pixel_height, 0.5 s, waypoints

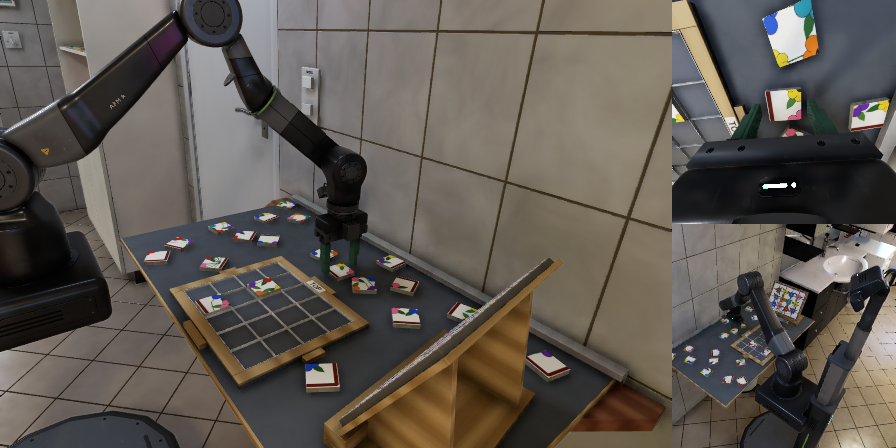R 27 461 841, 0 100 0, 82 0 57, 65. Base. Camera 500, 2 40 92, 100 -4 0

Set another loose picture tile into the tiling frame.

R339266029500501500500 B500500500
